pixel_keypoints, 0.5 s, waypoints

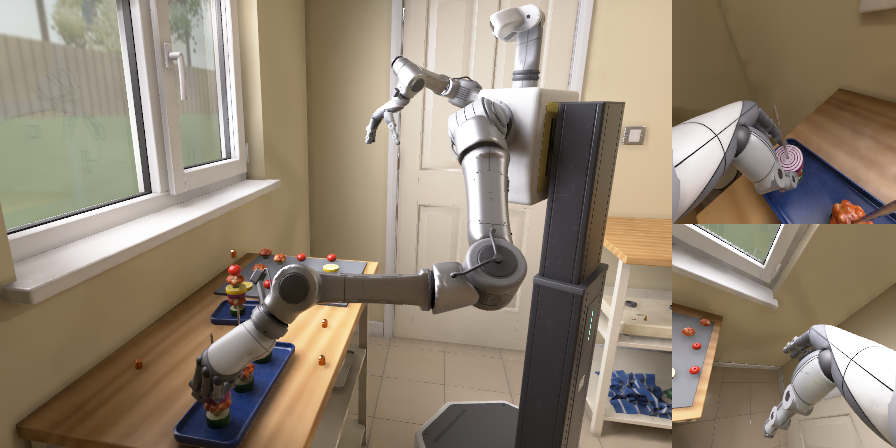R 165 -298 1541, 1 97 26, -73 -17 67, 104, tips 9 -10 133, 25 112 135, 7 113 135, -11 113 131. L -209 282 737, -32 81 50, 65 -19 73, 27, tips 13 -17 134, 16 -74 136, 7 -48 72, -11 -45 64. Base. Camera 536, -1 -97 -26

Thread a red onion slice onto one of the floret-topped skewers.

R545323500 L391672500390732502365754497t500501500i500499500m500500500r500500500 B500500500
